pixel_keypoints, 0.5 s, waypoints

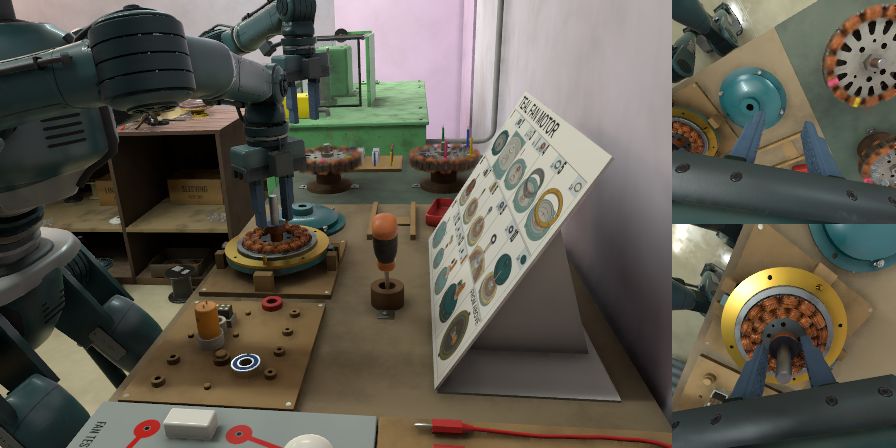R -100 -13 879, 4 93 36, 79 -26 56, 39. L -65 -222 1102, 5 93 36, 74 -27 61, 43. Base. Camera 386, -5 -93 -36

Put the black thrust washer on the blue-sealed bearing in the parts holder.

R431380501424494503451481499 L463246500479334500455341500 B500500500
